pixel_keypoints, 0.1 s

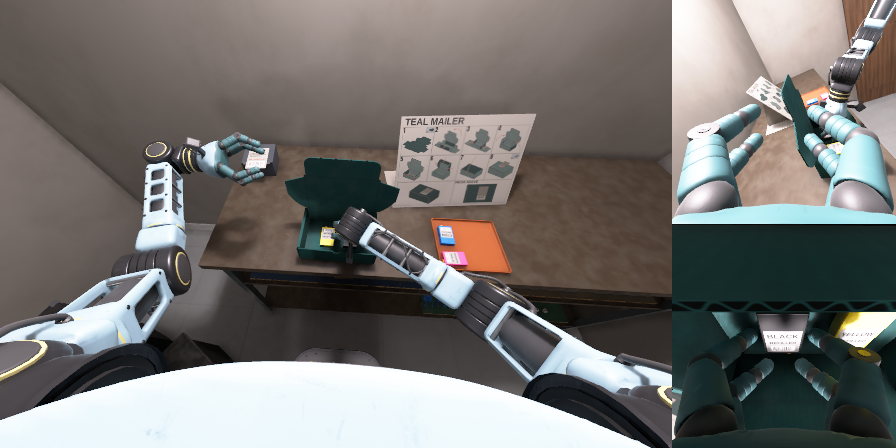R 48 26 730, 4 10 99, -100 -7 4, 52, tips 19 -35 131, 19 33 131, -19 20 128, -19 -20 128. L -199 -160 562, 100 -1 6, 2 99 -14, 48, tips 18 32 130, 19 -32 131, -19 -32 131, -19 32 131. Base. Head 4 56. Camera 1454, 0 -55 -83

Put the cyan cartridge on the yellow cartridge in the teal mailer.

R515507500525512500502509500t500499500i500502500m500513502r500486503 L372403500420425499421382501t500500500i500501500m500500500r500501500 B500500500
